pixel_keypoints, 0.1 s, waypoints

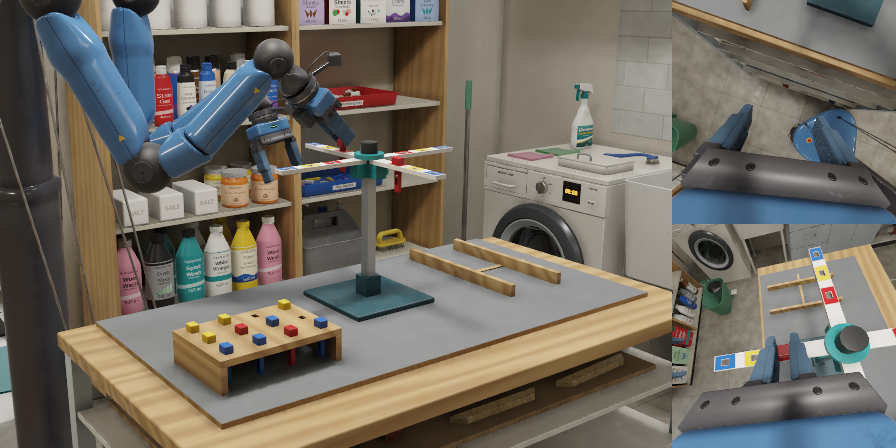R 14 -175 1771, 58 58 58, 58 21 -79, 19. L -123 -119 2077, 33 94 3, -71 27 -65, 84. Base. Camera 612, 0 -97 -26

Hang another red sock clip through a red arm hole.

R470316502498372507516378496 L430350501430430500463415500 B500500500
